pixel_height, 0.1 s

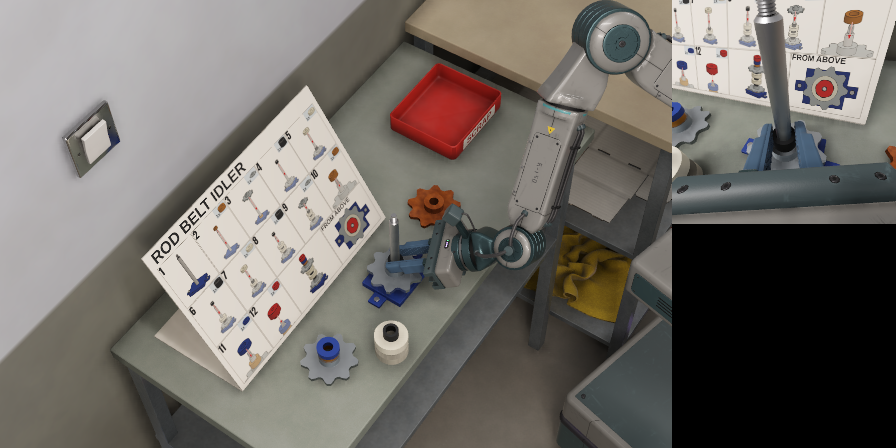R 6 1560 1085, -88 43 22, 24 0 97, 23. Camera 1621, -5 80 60, 100 6 0

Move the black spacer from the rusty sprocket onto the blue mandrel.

R395258060500500500495
